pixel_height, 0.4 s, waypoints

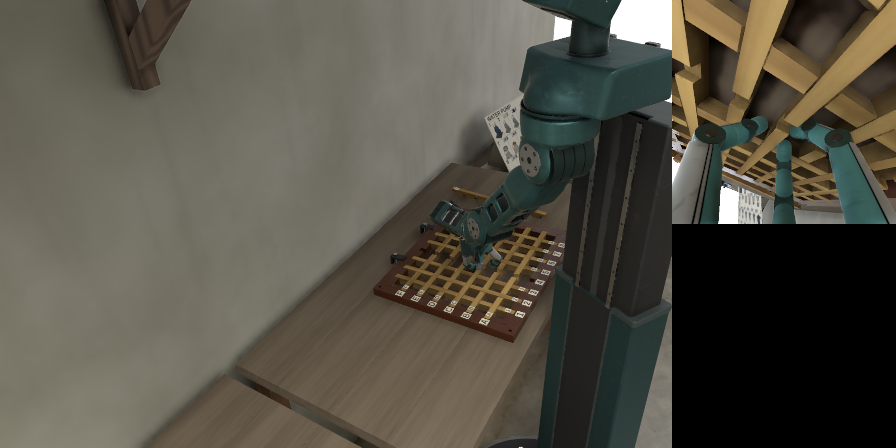R 328 1047 1393, 27 91 32, -82 4 58, 24, tips 0 -31 152, 13 8 152, -13 7 152. Base. Camera 1072, -6 52 85, 99 12 0

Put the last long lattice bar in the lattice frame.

R480253057500500500518t500502501i510505500m485508500 B500500500
